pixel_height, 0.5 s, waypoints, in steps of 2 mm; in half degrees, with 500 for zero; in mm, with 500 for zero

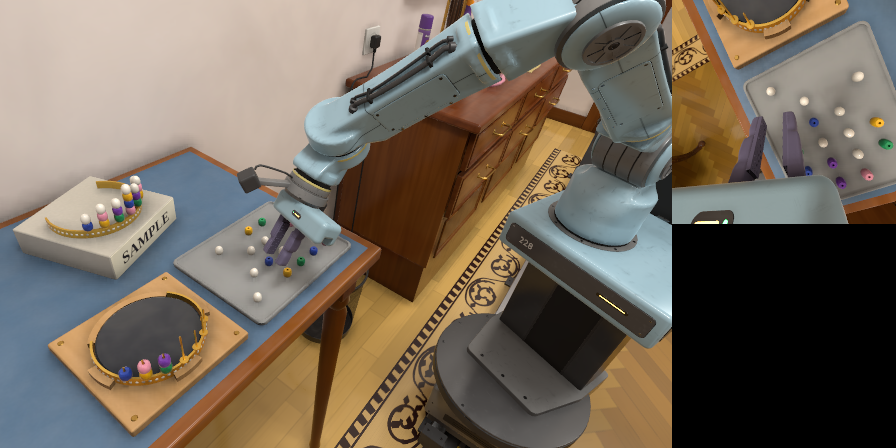R -49 433 487, -41 84 -35, -65 0 76, 20. Camera 1289, 6 61 79, 99 -10 0

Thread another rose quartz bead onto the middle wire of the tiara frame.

R329214417506486493500
